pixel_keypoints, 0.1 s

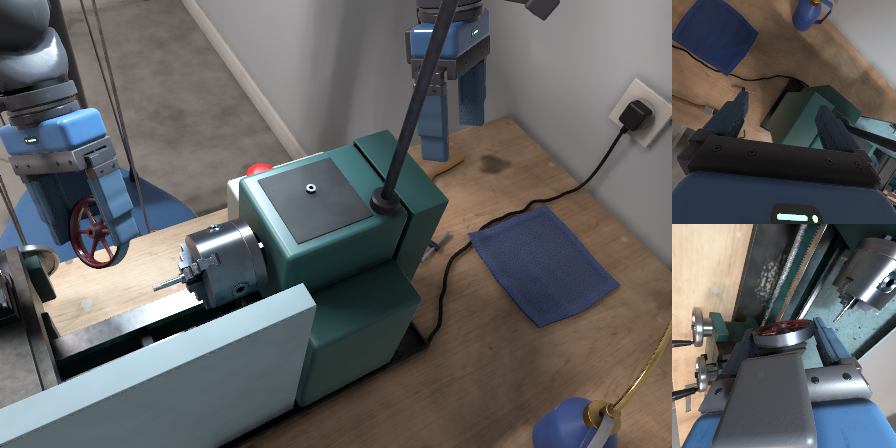R -259 7 579, 20 90 38, 90 -1 -44, 79. L 133 -105 612, 14 86 50, -54 49 -68, 94. Camera 682, 14 -62 -78

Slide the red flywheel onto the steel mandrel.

R197370428224523465276547447 L613194500
